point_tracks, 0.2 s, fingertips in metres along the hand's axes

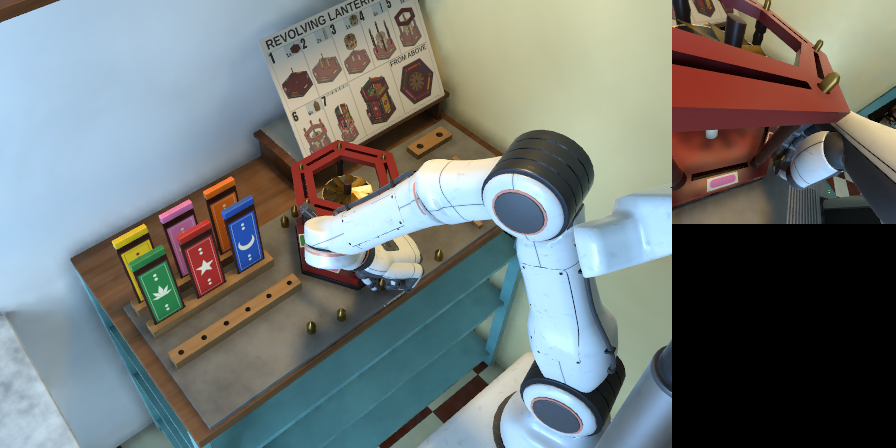R 91 114 1349, -3 59 81, 87 -38 31, 5, tips 21 52 176, 34 79 178, 8 78 177, -14 61 80, -30 57 74. Base. Camera 1129, -2 -66 -75
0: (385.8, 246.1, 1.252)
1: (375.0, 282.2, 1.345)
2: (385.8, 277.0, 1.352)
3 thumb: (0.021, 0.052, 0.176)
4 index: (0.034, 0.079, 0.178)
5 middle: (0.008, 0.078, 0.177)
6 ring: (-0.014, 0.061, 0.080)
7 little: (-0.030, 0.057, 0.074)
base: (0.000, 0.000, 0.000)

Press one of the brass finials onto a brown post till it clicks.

0: (385.8, 246.1, 1.251)
1: (376.2, 281.6, 1.345)
2: (384.7, 277.6, 1.352)
3 thumb: (0.024, 0.078, 0.166)
4 index: (0.030, 0.065, 0.173)
5 middle: (0.008, 0.066, 0.171)
6 ring: (-0.014, 0.062, 0.079)
7 little: (-0.028, 0.055, 0.076)
